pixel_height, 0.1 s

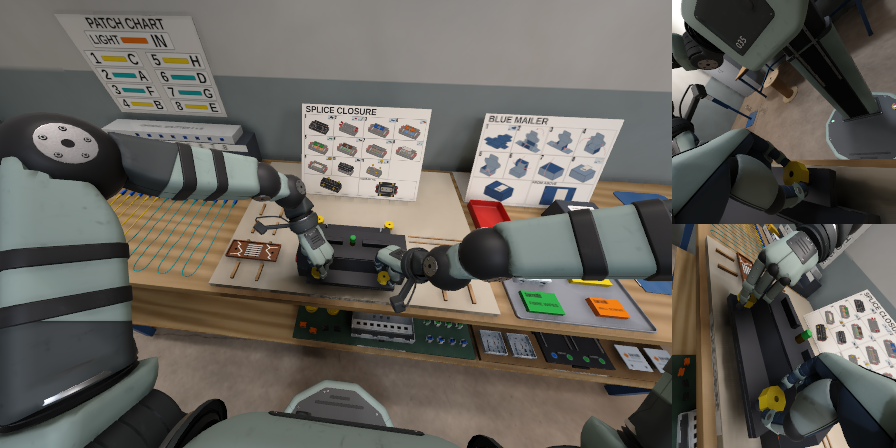R 115 483 257, -1 100 0, -48 0 88, 14, tips 12 21 104, 13 57 106, 6 38 52, -9 36 47. L -45 482 273, 1 100 1, -63 0 78, 13, tips 14 -22 104, 12 -58 106, 5 -37 53, -8 -37 47. Base. Head 6 49. Camera 583, 0 75 66, 100 0 0

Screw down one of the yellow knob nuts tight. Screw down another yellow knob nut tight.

R383275101500500500501t501500500i500500500m500500501r500500500 L317268101500500500501t500500500i501499500m500500501r500500500 B500500500
